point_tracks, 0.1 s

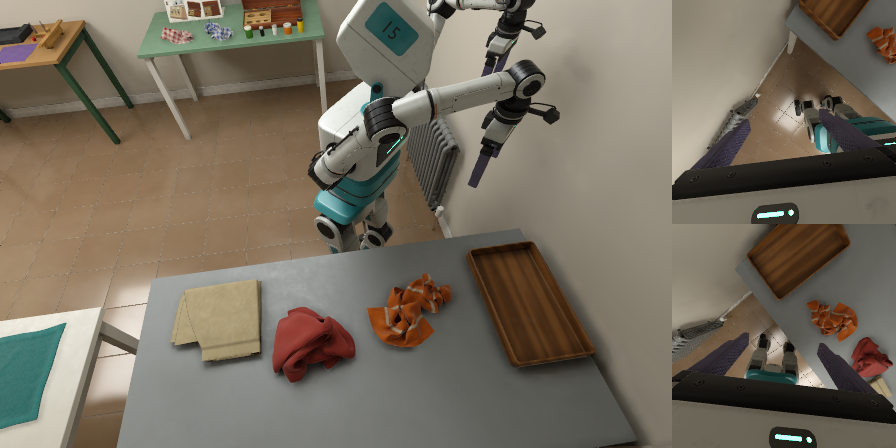R 410 -157 900, 4 57 82, -61 67 -43, 128. L 507 -460 1089, 4 57 82, -61 66 -44, 128. Base. Camera 1143, -4 -57 -82
0: (499.3, 131.2, 0.802)
1: (493.8, 150.9, 0.933)
2: (471.9, 182.5, 0.868)
10: (500.1, 48.9, 0.990)
11: (477.5, 96.2, 1.056)
12: (495.4, 74.9, 1.121)
base: (0.000, 0.000, 0.000)

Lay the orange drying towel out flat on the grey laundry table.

0: (499.3, 131.3, 0.802)
1: (493.8, 151.0, 0.932)
2: (471.9, 182.6, 0.868)
10: (500.1, 49.0, 0.990)
11: (477.6, 96.3, 1.056)
12: (495.5, 75.1, 1.121)
base: (0.000, 0.000, -0.119)
